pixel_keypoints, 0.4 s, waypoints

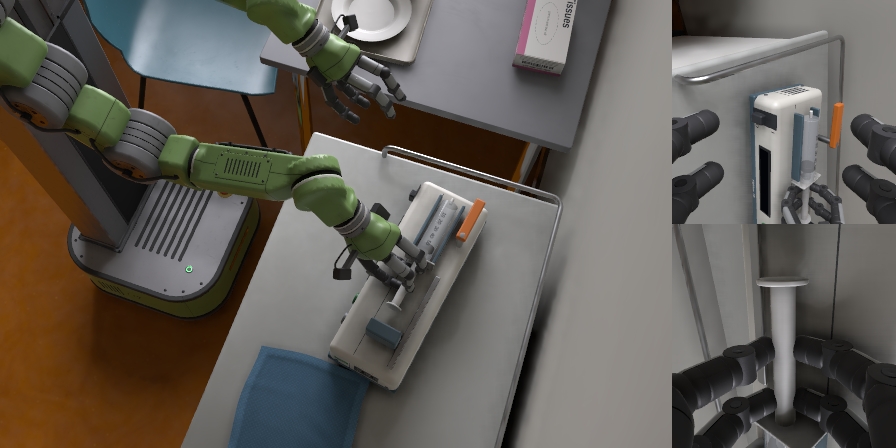R 121 88 1273, 60 59 54, -64 -5 77, 7, tips 18 -11 146, 18 12 146, -18 12 146, -18 -11 146. L 67 -199 1289, 66 59 47, 58 1 -82, 80, tips 18 48 146, 18 -48 146, -18 -48 146, -18 48 146. Camera 2199, -2 -39 -92

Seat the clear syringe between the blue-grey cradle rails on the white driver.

R529513498574577501566575496t500512494i500481491m500482492r500517492 L492251500558319499520329502t500500500i500499500m500500500r500500500
